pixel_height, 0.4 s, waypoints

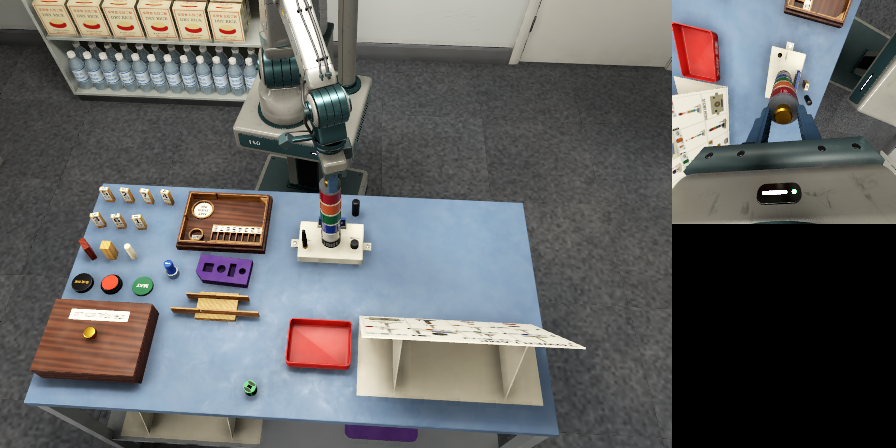R -14 945 717, 0 100 0, -24 0 97, 37. Base. Camera 1234, 0 84 54, 100 0 0

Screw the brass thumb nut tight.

R329179289500398500500 B500500500
